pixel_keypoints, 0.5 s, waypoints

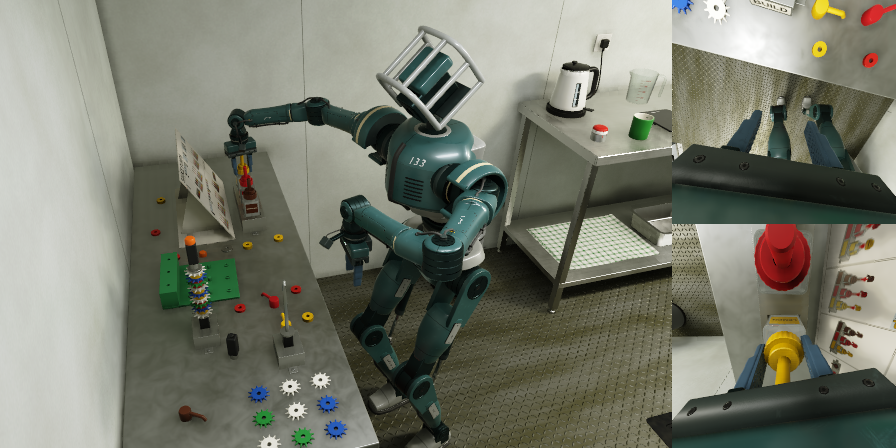R -356 -206 2156, 1 83 56, -88 27 -38, 47. L 47 135 1535, 0 83 56, -27 -54 80, 60. Base. Camera 1157, 0 -83 -56

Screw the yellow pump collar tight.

R403376500414417495399418505 L517519500
